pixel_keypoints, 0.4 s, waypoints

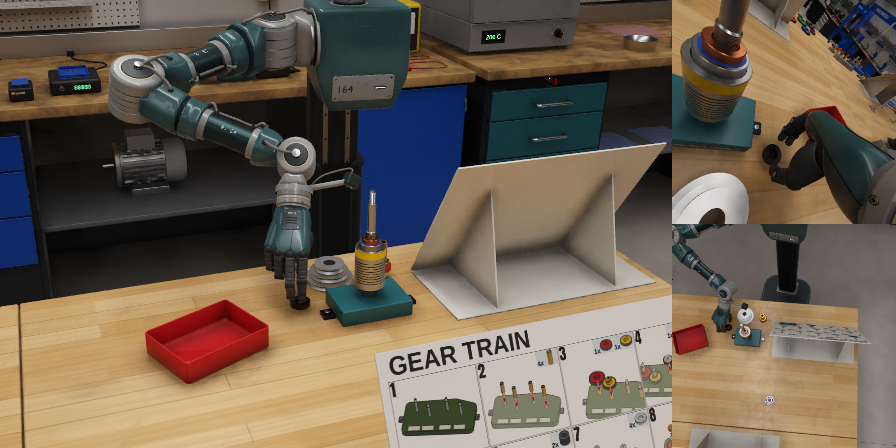R -65 109 1421, -2 91 40, -7 40 -91, 40, tips 16 20 124, 24 75 125, 6 75 125, -10 40 64, -21 39 58. Base. Camera 1583, 1 -91 -41

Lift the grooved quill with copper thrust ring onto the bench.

R462493497464572500460600495t499495500i500504500m500504500r500500502l500500502
